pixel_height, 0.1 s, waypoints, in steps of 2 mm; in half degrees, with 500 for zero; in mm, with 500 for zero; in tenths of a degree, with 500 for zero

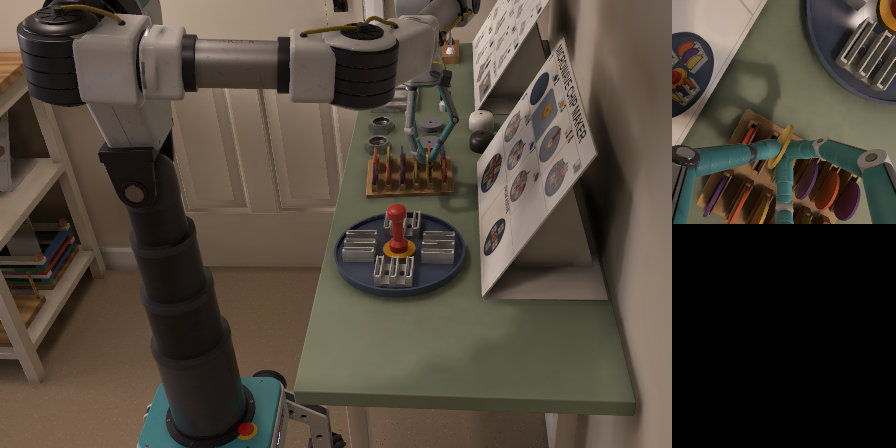R 100 737 1265, 0 99 -14, -100 1 9, 2, tips 0 -10 199, 5 3 199, -5 4 199. Base. Camera 1680, -5 57 82, 100 9 0

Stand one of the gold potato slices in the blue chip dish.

R419168477499497501498t500506498i494496497m504496498 B500499500
